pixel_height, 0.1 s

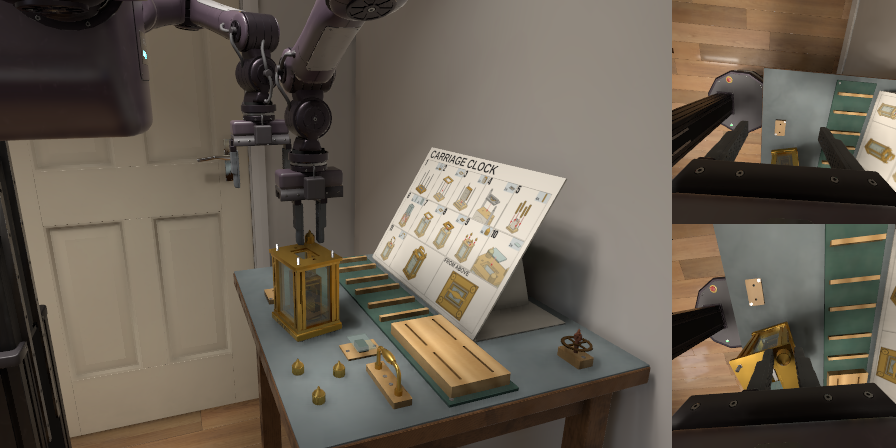R -48 262 815, 0 100 0, 95 0 32, 26. L -154 189 971, 0 100 0, 95 0 33, 91. Base. Camera 411, 0 28 96, 100 0 0

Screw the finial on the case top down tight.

R309236149501513500475 L261179222 B500500500
